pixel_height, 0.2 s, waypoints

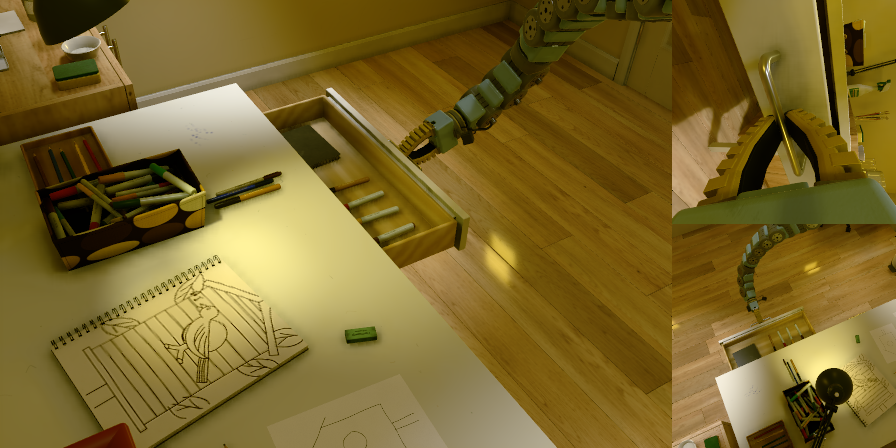R 142 926 1286, -83 32 -45, -29 -95 -15, 5. Camera 947, 0 66 75, 100 1 0

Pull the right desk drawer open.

R412153021500500500495
